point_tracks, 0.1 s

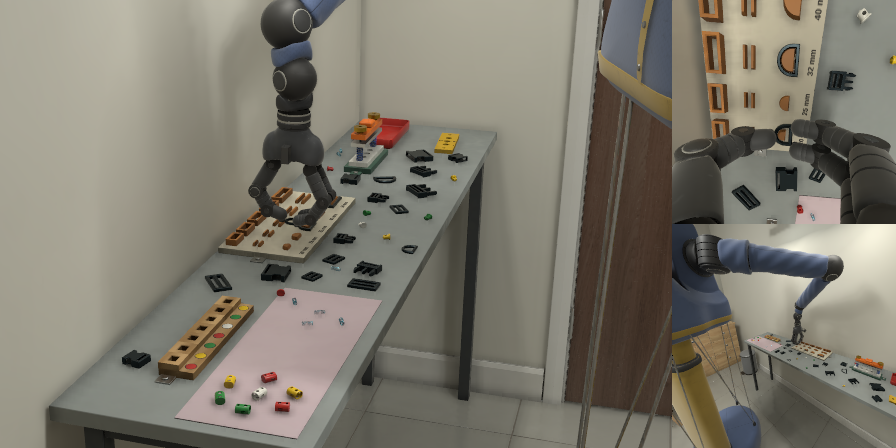R -81 -6 1916, -4 94 35, 96 13 -24, 16, tips 0 -21 159, 15 17 161, -15 18 161. Base. Camera 722, 1 -94 -35
0: (292.0, 156.6, 1.874)
1: (281.3, 218.4, 1.920)
2: (300.0, 220.9, 1.911)
3: (0.000, -0.021, 0.159)
4: (0.015, 0.017, 0.161)
5: (-0.015, 0.018, 0.161)
base: (0.000, 0.000, 0.000)

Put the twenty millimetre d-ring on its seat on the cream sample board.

0: (288.0, 167.5, 1.862)
1: (281.2, 230.0, 1.906)
2: (292.4, 231.6, 1.901)
3: (0.000, -0.015, 0.156)
4: (0.015, 0.013, 0.159)
5: (-0.015, 0.013, 0.158)
